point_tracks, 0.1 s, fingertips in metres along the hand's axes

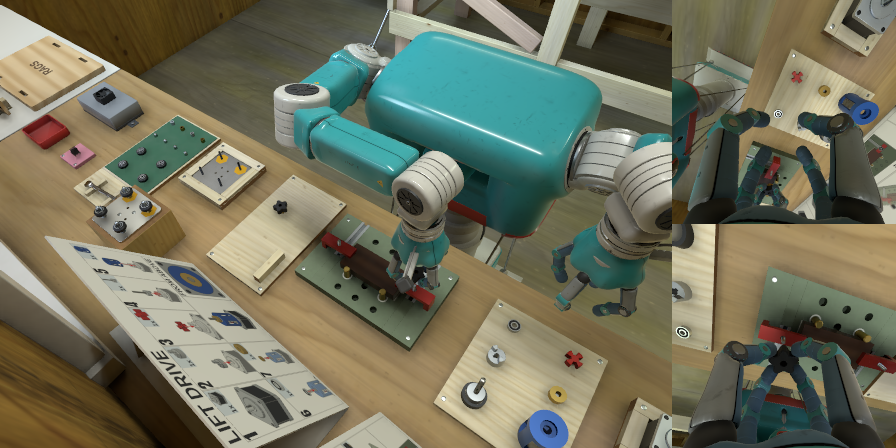R 133 79 726, 8 60 80, -40 -71 57, 25, tips 0 -20 122, 20 0 122, 0 18 123, -19 0 123. L 337 94 601, 7 60 80, 53 65 -54, 46, tips 0 29 123, 29 0 123, 0 -30 123, -29 0 123. Base. Camera 735, -7 -60 -79
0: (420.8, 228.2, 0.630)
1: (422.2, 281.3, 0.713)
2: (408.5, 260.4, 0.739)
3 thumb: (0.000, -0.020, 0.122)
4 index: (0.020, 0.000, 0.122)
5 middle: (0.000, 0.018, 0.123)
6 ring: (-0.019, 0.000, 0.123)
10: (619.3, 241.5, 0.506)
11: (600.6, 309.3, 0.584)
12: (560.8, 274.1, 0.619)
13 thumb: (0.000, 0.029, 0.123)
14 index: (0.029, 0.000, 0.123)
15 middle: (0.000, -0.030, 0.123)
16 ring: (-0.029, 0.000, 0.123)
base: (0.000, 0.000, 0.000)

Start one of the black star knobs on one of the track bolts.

0: (420.7, 232.5, 0.637)
1: (419.8, 281.0, 0.725)
2: (410.8, 267.2, 0.742)
3 thumb: (0.000, -0.012, 0.119)
4 index: (0.009, 0.001, 0.117)
5 middle: (-0.001, 0.004, 0.116)
6 ring: (-0.005, 0.001, 0.116)
10: (619.4, 241.4, 0.506)
11: (600.8, 309.4, 0.583)
12: (560.6, 273.9, 0.619)
13 thumb: (0.000, 0.030, 0.123)
14 index: (0.030, 0.000, 0.123)
16 ring: (-0.030, 0.000, 0.123)
